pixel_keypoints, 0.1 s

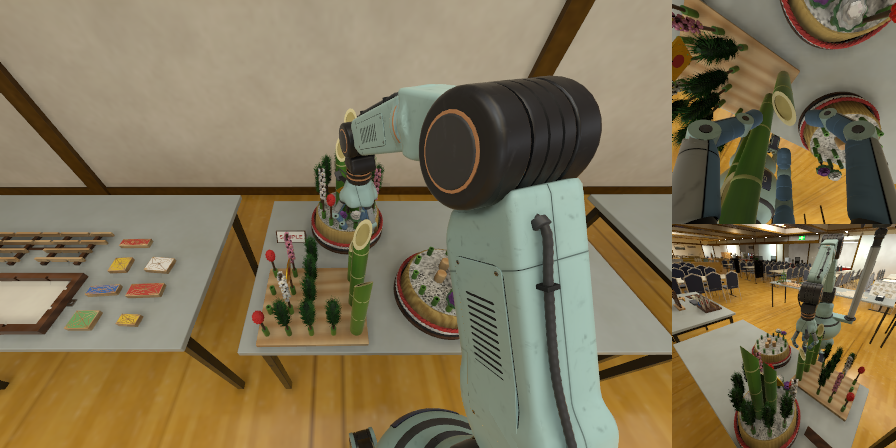R 61 1 709, 4 73 68, 100 -7 2, 55, tips 0 -36 146, 31 18 146, -31 18 146. Base. Camera 817, 0 -68 -73

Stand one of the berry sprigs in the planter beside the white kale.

R500444504489497506513494506t500500500i499500500m500500500
